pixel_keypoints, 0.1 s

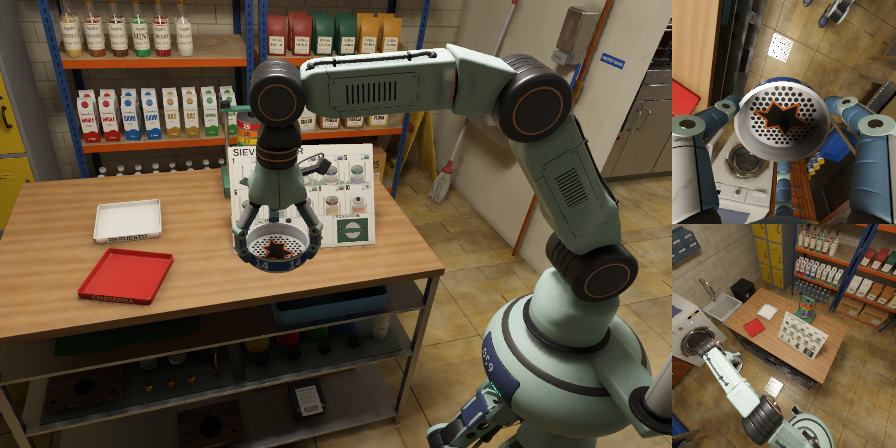R -97 29 788, -7 82 57, 18 58 -80, 99, tips 0 -60 147, 49 28 147, -49 27 146. Base. Camera 879, 8 -82 -57

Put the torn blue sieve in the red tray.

R441429501439496494443554509t499517499i478488498m524486496 B563511452
